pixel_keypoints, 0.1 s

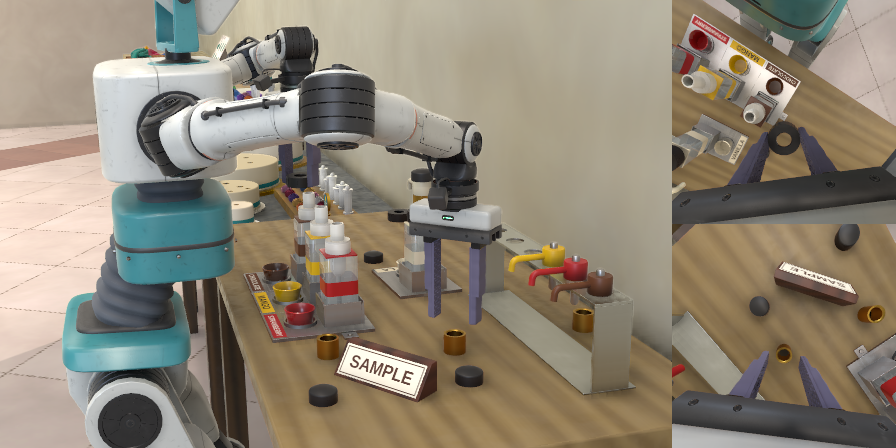R 180 132 1367, 3 97 25, -85 -11 52, 56. L -70 -89 1762, 3 96 27, -79 -14 59, 53. Base. Camera 1364, -3 -97 -25

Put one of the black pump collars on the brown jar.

R617515500640635500594623500 L466328470454421465484423475 B500500500
